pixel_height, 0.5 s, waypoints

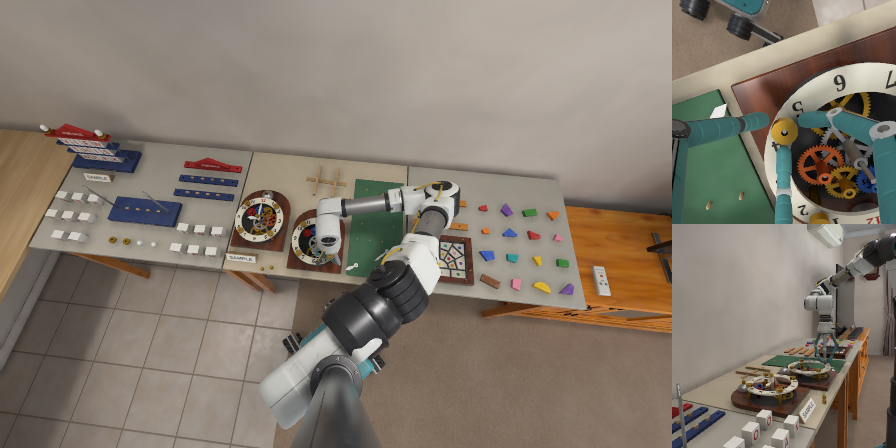R -29 1142 337, 0 100 0, -57 0 82, 33, tips 0 -23 199, 19 11 200, -20 11 199. Base. Head -39 67. Camera 1229, 0 92 39, 100 0 0

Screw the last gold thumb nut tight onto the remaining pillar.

R329255087500502500492t500504500i496497500m504498500 B500500500
